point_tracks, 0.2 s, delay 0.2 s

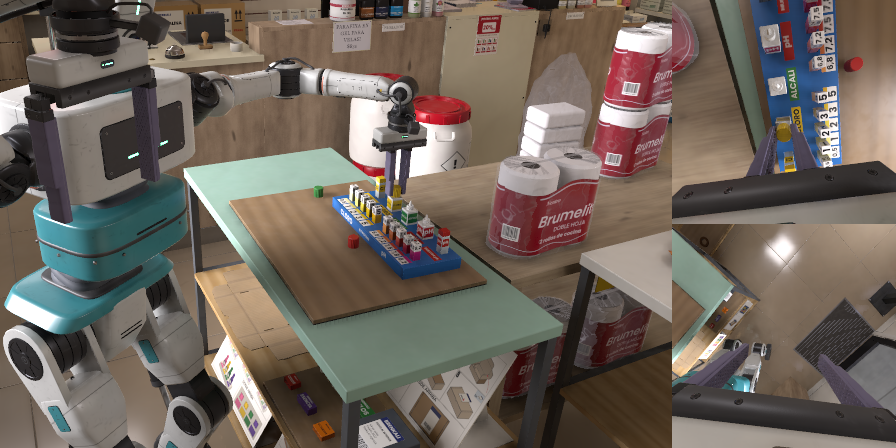R -269 -41 788, -3 89 45, -49 38 -79, 128. L 153 -88 1709, -3 89 46, -92 15 -37, 25. Base. Camera 788, 3 -89 -45
0: (94.0, 88.4, 0.733)
1: (151.4, 168.2, 0.846)
2: (56.3, 211.3, 0.730)
10: (398.3, 144.4, 1.654)
11: (386.8, 189.7, 1.701)
12: (402.4, 187.3, 1.717)
base: (0.000, 0.000, 0.000)

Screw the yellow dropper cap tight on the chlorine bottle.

0: (93.8, 88.7, 0.733)
1: (151.3, 168.5, 0.846)
2: (56.2, 211.7, 0.729)
10: (398.2, 144.7, 1.655)
11: (387.6, 187.0, 1.719)
12: (401.9, 190.8, 1.700)
